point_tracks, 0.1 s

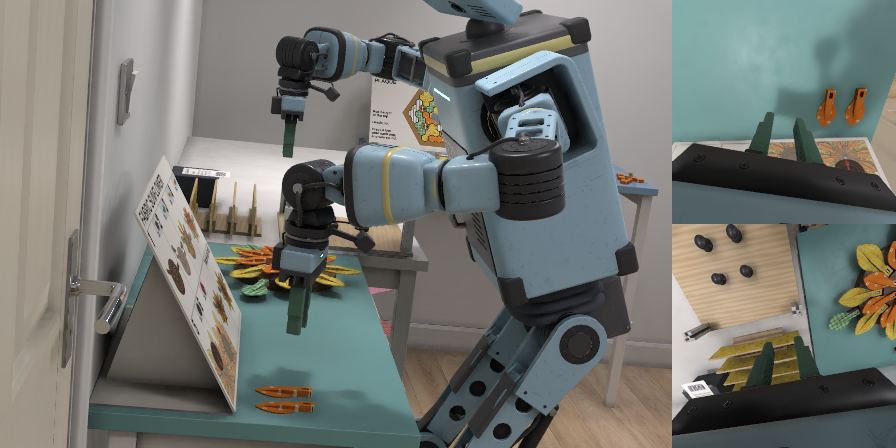R -104 -159 2351, -11 97 22, 7 23 -97, 28. L -57 145 1606, -12 97 23, -20 20 -96, 29. Base. Camera 587, 11 -97 -22
0: (292.4, 94.1, 2.324)
1: (286.7, 147.6, 2.374)
2: (287.2, 151.3, 2.327)
10: (305.3, 243.1, 1.579)
11: (292.5, 326.2, 1.583)
12: (300.1, 316.6, 1.629)
base: (0.000, 0.000, 0.000)

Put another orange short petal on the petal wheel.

0: (292.4, 94.1, 2.324)
1: (286.6, 147.5, 2.374)
2: (287.2, 151.2, 2.327)
10: (303.0, 258.3, 1.526)
11: (292.3, 344.6, 1.529)
12: (293.6, 333.4, 1.576)
